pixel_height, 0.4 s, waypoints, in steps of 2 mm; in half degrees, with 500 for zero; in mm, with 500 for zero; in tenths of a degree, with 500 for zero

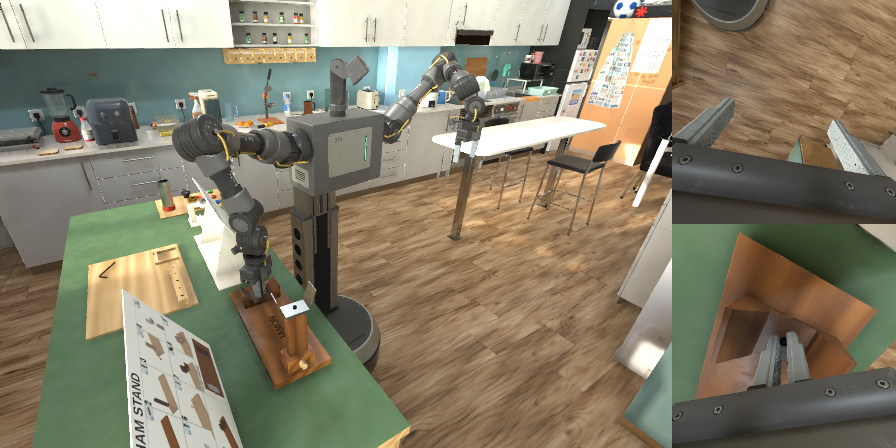R -239 732 877, 1 100 0, 35 0 94, 9. L 547 448 1423, 0 100 0, 78 0 62, 110. Base. Camera 1638, 0 48 88, 100 -1 0

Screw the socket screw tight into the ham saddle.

R259291453501590500491 L464156595 B500500500
